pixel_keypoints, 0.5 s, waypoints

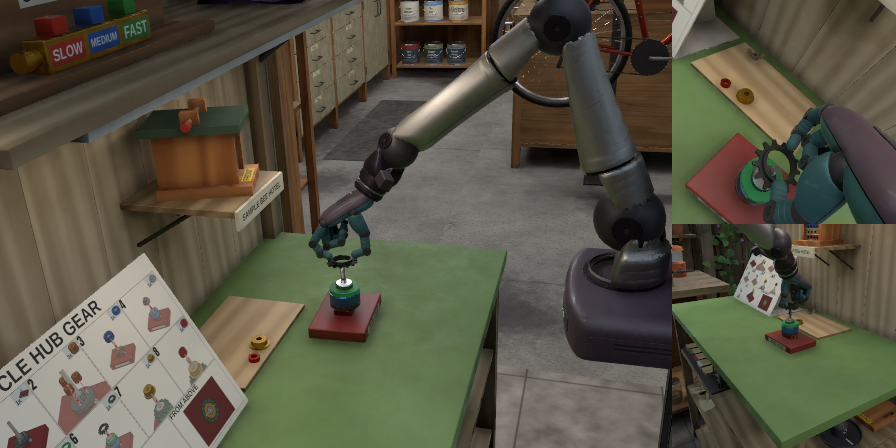R 11 69 1424, 6 97 25, -100 4 6, 21, tips 16 21 107, 17 71 108, 6 44 67, -10 42 60, -21 41 54. Base. Camera 770, -7 -91 -40

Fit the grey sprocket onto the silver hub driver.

R502476507515567507496568507t500502499i501496498m500500500r500499501l500499501 B500500500
